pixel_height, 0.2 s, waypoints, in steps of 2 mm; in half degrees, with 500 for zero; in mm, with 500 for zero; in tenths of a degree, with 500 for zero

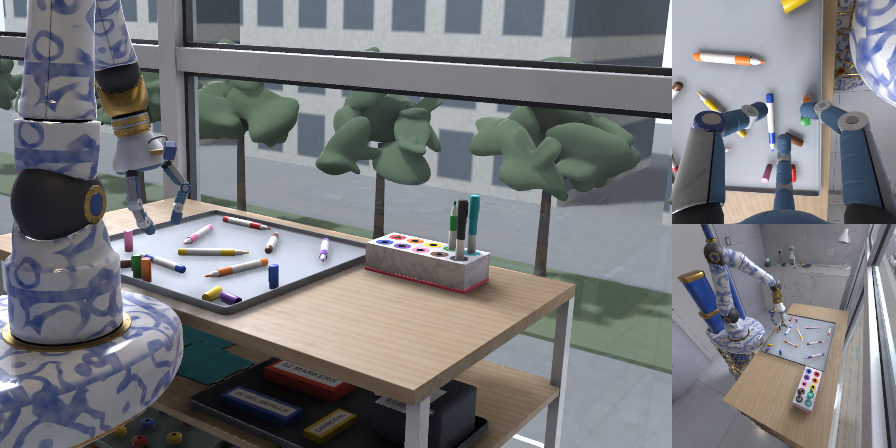R -290 342 1293, 23 97 -4, -93 21 -29, 42, tips 0 -29 146, 25 15 146, -25 15 146. Base. Camera 1222, 1 25 97, 100 -2 0

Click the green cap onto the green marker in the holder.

R136232430501502504500t500500500i500500500m500500500 B500500500
